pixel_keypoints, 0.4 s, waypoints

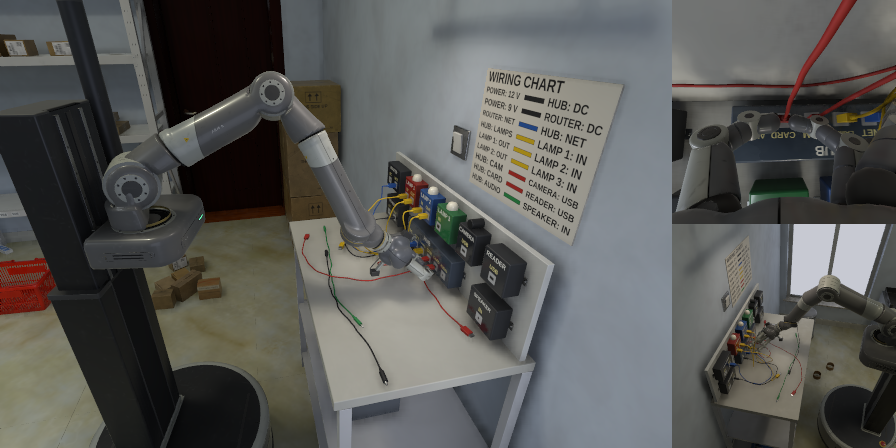R 270 132 1120, 77 44 47, -23 -50 84, 9, tips 0 -17 158, 30 126 155, 0 16 160, -30 124 158. Camera 671, -1 -89 -45

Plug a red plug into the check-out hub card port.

R564538503593565506590559499t500507496i500499501m500487494r500504496
